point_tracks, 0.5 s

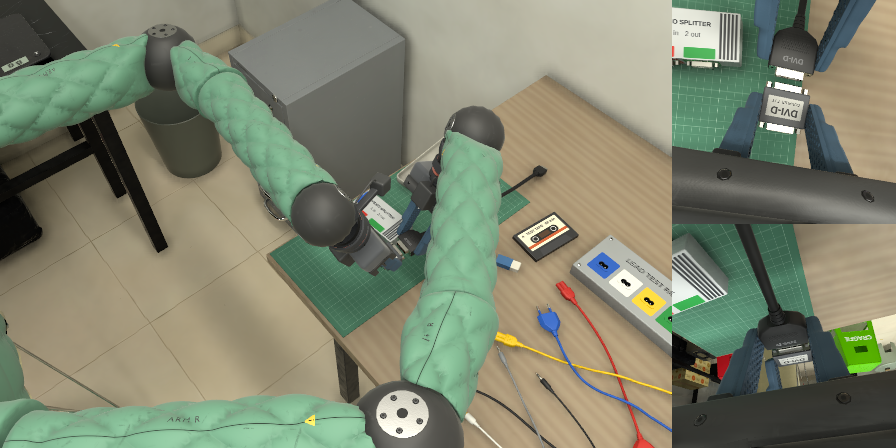R 128 23 1114, -37 75 55, 54 66 -52, 39. L 80 49 1095, 47 29 83, 53 66 -53, 39. Camera 1009, -5 -60 -80
0: (445.7, 180.7, 1.048)
1: (401.7, 225.5, 1.130)
2: (423.0, 249.1, 1.099)
10: (351.1, 232.1, 0.995)
11: (394.6, 265.3, 1.080)
12: (374.0, 240.7, 1.111)

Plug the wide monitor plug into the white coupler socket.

0: (439.6, 184.2, 1.044)
1: (402.6, 236.5, 1.116)
2: (409.9, 244.7, 1.105)
10: (351.1, 231.9, 0.996)
11: (392.9, 263.1, 1.082)
12: (375.7, 242.5, 1.109)
